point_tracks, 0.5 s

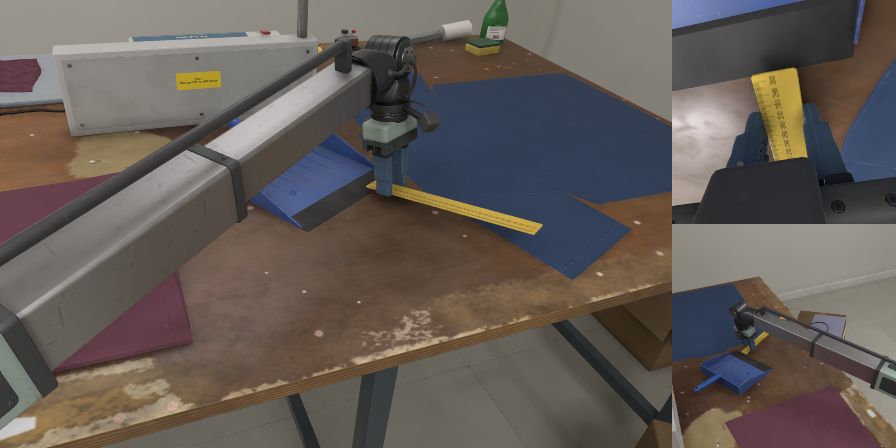R 98 -72 970, 7 88 48, 64 -41 65, 33. Camera 522, 6 -82 -57
0: (389.0, 117.0, 0.913)
1: (381.7, 188.0, 0.953)
2: (398.8, 177.4, 0.987)

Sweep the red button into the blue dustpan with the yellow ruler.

0: (394.5, 120.0, 0.908)
1: (392.4, 187.8, 0.959)
2: (398.8, 183.7, 0.972)
